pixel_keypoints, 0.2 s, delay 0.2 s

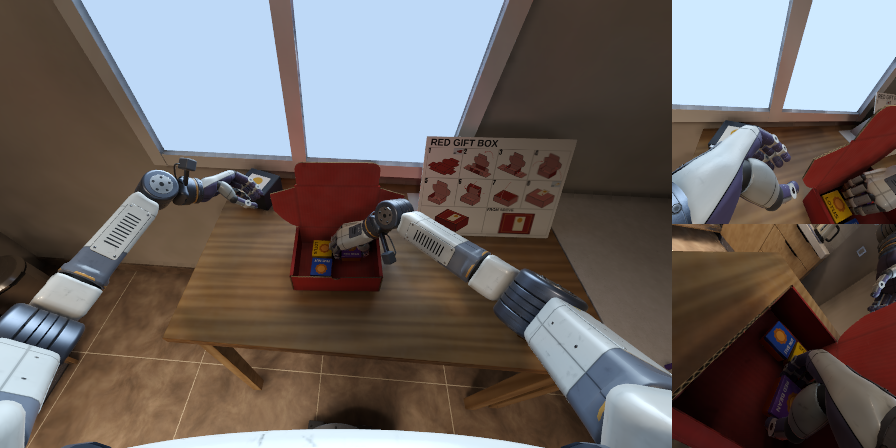R 44 90 821, 6 50 86, -100 2 5, 56, tips 15 10 124, 21 81 126, 4 82 126, -13 82 121, -27 83 109. L -216 -68 738, 76 46 45, -8 76 -64, 28, tips 15 -25 125, 21 -69 125, 4 -68 125, -12 -69 122, -28 -71 109. Base. Head 0 50. Camera 709, 0 -64 -77

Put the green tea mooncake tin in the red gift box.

R513515501529543500499544501t500494500i500508500m500508500r500508500l500508499 L375424500t500500499i500500500m500500500r500500500l500500500 B500500500
